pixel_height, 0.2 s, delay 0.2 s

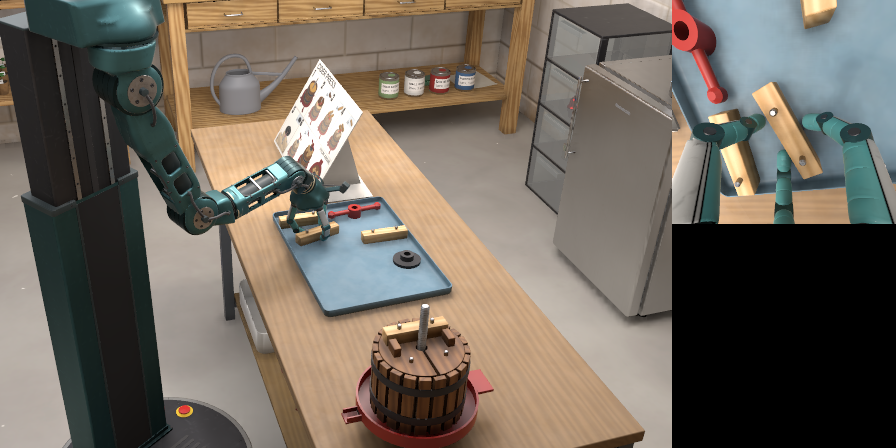R -30 1116 1821, 15 98 14, -42 19 -89, 51, tips 0 -34 153, 29 17 153, -29 17 152. Base. Camera 1143, 1 52 86, 100 -2 0

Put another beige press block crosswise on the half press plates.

R315228027500500500484t500507500i494496500m509495500 B500500500
